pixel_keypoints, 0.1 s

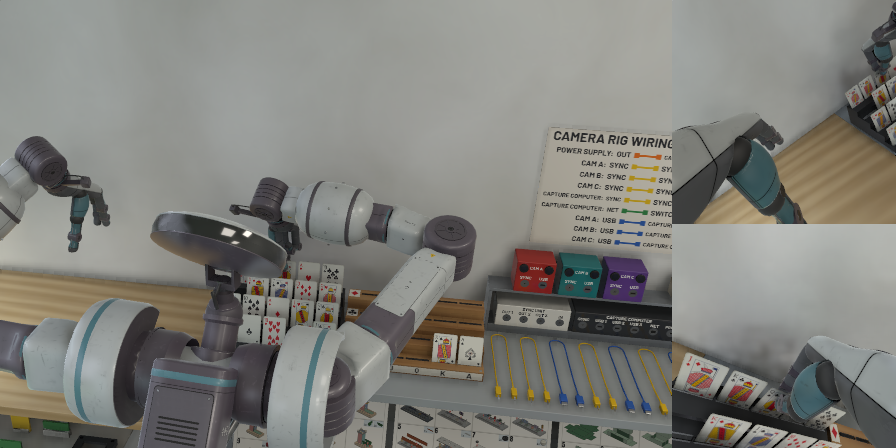R -134 102 1966, 2 93 38, 34 -36 87, 0, tips 21 48 153, 25 66 155, 9 54 93. L -593 19 1772, -4 90 44, -20 42 -89, 119, tips 21 14 152, 30 -130 154, 6 -130 154. Camera 1117, 4 -90 -44

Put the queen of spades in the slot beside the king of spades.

R447493500t500501499i500497499m500500499
